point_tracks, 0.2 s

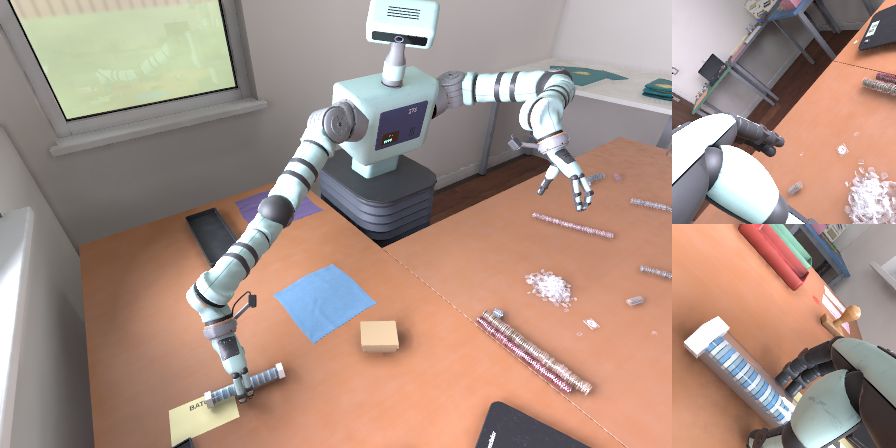R -190 331 758, 8 86 50, 40 44 -81, 43, tips 13 12 105, 18 67 105, 3 67 105. L 525 -59 857, 9 86 51, -47 -41 78, 81, tips 13 10 103, 18 -89 104, 3 -90 105. Base. Camera 714, -5 -82 -57
0: (230.4, 342.7, 0.697)
1: (240.5, 371.5, 0.783)
2: (246.5, 395.3, 0.732)
3: (0.013, 0.012, 0.105)
4: (0.018, 0.067, 0.105)
5: (0.003, 0.067, 0.105)
10: (571.4, 148.7, 0.796)
11: (539.6, 190.5, 0.896)
12: (580.3, 206.1, 0.817)
13: (0.013, 0.010, 0.103)
14: (0.018, -0.089, 0.104)
15: (0.003, -0.090, 0.105)
base: (0.000, 0.000, 0.000)

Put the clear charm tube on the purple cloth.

0: (230.3, 342.7, 0.697)
1: (240.7, 372.3, 0.781)
2: (246.2, 394.2, 0.734)
3: (0.013, 0.015, 0.105)
4: (0.018, 0.064, 0.106)
5: (0.003, 0.063, 0.105)
10: (571.2, 148.6, 0.796)
11: (539.5, 190.4, 0.896)
12: (580.2, 206.0, 0.818)
